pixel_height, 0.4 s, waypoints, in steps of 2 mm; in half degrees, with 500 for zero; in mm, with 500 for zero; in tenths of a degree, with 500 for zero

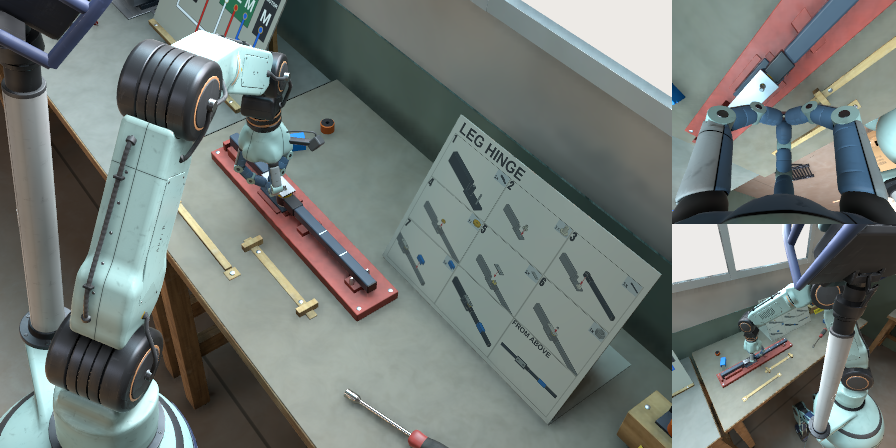R -117 1065 1077, -1 100 -1, -62 -1 -78, 4, tips 0 -11 133, 9 5 133, -8 5 133. Base. Camera 1996, 0 74 68, 100 -1 0

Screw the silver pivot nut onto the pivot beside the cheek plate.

R280178463500483500496t500503498i495497496m505497496
